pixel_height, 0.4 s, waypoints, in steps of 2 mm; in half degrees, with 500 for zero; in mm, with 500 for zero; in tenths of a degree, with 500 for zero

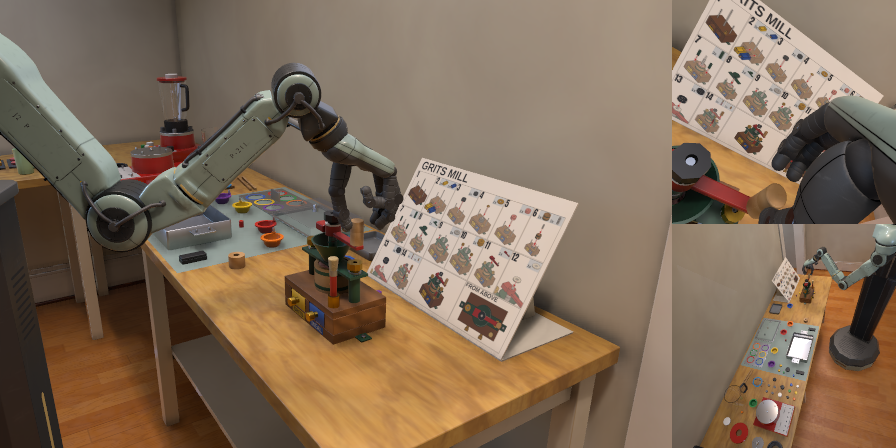R 46 317 936, 0 100 0, 93 0 38, 39, tips 20 28 148, 31 86 150, 8 86 150, -13 48 80. Base. Camera 1327, 0 33 94, 100 0 0

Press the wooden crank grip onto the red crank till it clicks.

R343198517500522500502t500498500i500500500m500500500r500500499 B500500500
